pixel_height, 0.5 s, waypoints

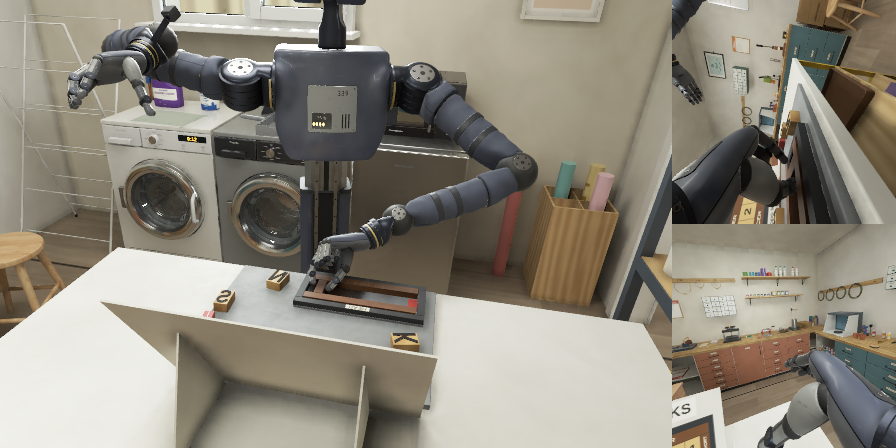R -381 195 843, 26 64 -72, -76 -33 -56, 96, tips 15 -12 123, 21 106 124, 4 106 125, -13 107 122, -28 104 102. L -12 586 881, -36 68 -64, 93 28 -22, 11, tips 15 -30 125, 15 -67 126, 7 -45 63, -10 -43 56, -22 -42 51. Base. Camera 627, 1 45 89, 100 -3 0

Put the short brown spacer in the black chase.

R115102432 L310279042502500511506t500506500i500498500m500501507r500500508l500502507 B500500500
